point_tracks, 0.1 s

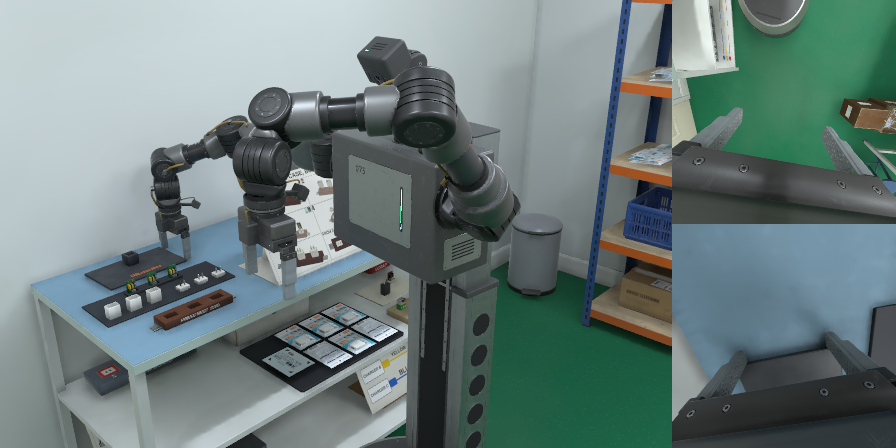R -499 81 2186, 4 92 39, 73 24 -64, 110. L -112 93 1189, 2 93 37, 60 29 -75, 110. Base. Camera 1703, -2 -93 -38
0: (169.8, 213.3, 2.139)
1: (162.8, 243.5, 2.228)
2: (187.2, 254.6, 2.145)
10: (264.7, 211.8, 1.144)
11: (289.8, 291.8, 1.140)
12: (249.1, 265.1, 1.237)
base: (0.000, 0.000, 0.000)

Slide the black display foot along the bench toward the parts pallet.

0: (162.6, 216.0, 2.120)
1: (154.7, 246.8, 2.206)
2: (179.8, 257.8, 2.125)
10: (263.5, 212.9, 1.143)
11: (288.7, 292.9, 1.139)
12: (248.1, 266.1, 1.236)
